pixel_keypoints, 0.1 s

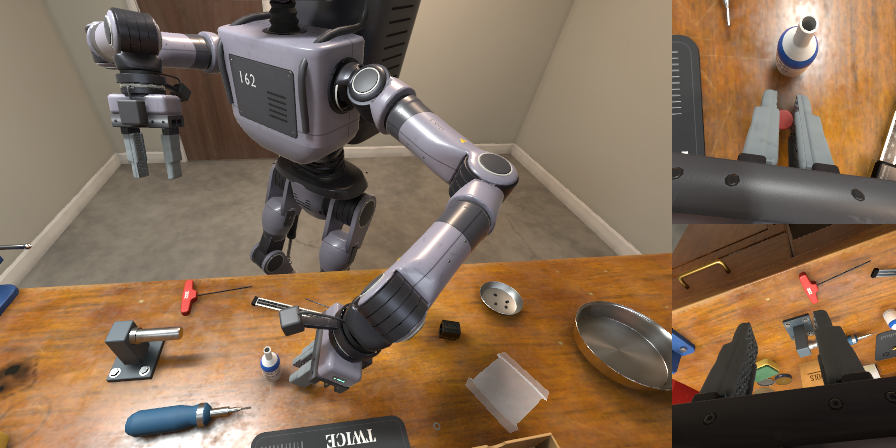R -312 -93 551, -2 94 34, 100 4 -6, 50. L -50 221 474, -55 61 57, 9 -63 77, 15. Camera 497, 2 -76 -65

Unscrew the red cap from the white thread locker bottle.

R309309500 L511670501470687525462751475
